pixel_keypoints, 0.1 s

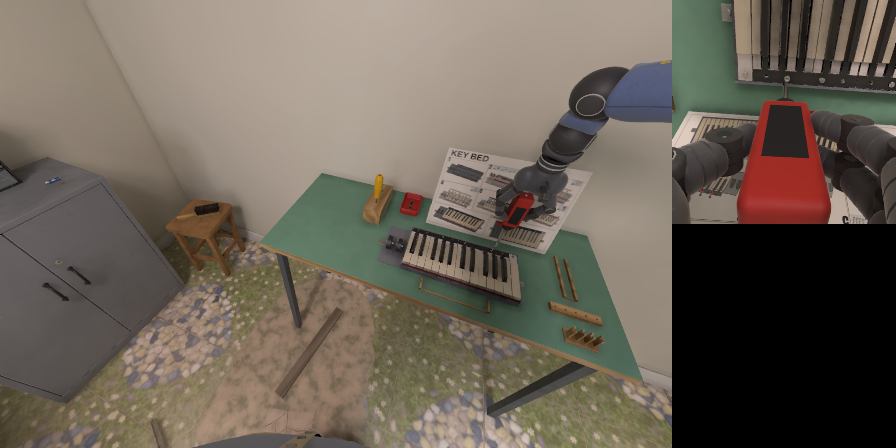R 545 -32 756, 10 61 78, -91 -26 32, 36, tips 0 -29 176, 15 29 178, -15 29 178. Base. Camera 704, -1 -73 -69

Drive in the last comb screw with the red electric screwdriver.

R698438499686485503670479497t500528489i500478493m500478493 B500500500
